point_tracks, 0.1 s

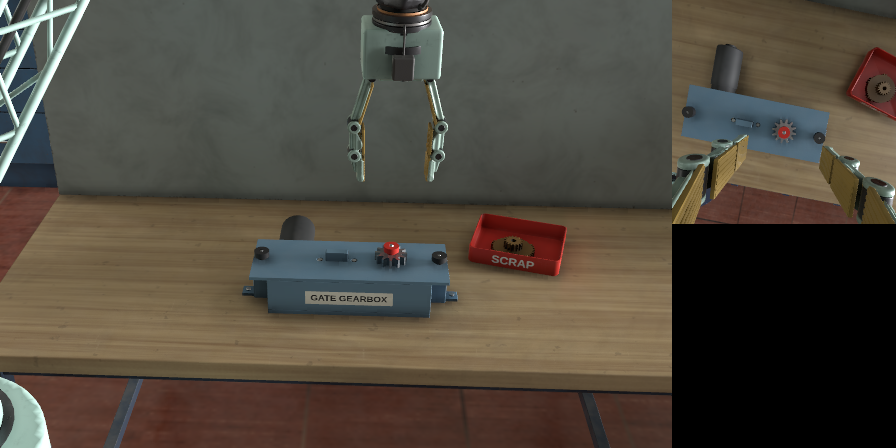R 97 -95 1419, -1 87 50, 100 0 2, 100. Base. Camera 884, 1 -87 -50
0: (397.2, 96.2, 1.359)
1: (357.6, 164.9, 1.418)
2: (430.4, 164.8, 1.421)
base: (0.000, 0.000, 0.000)

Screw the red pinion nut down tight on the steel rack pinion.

done
